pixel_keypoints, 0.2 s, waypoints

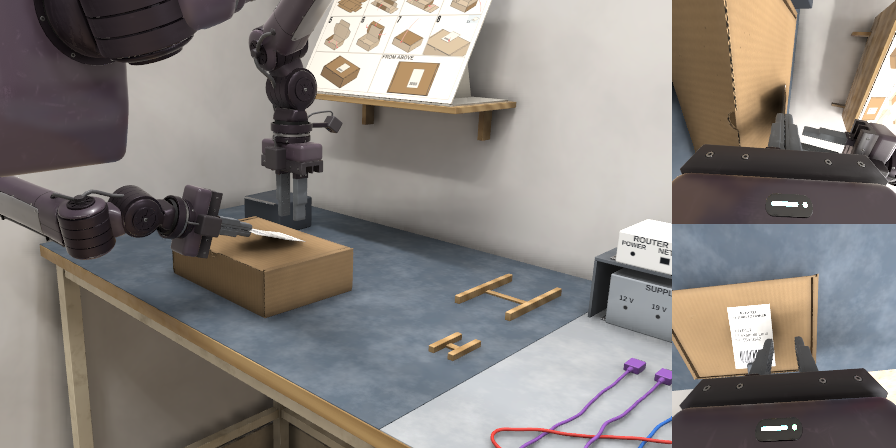R -76 -23 1176, -2 97 26, 67 20 -71, 30. L -162 9 1189, 70 14 70, 24 -97 -5, 0. Base. Camera 1239, 2 -96 -26

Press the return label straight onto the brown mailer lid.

R448381536440477534457484535 L346503501406506501402527501 B500500500
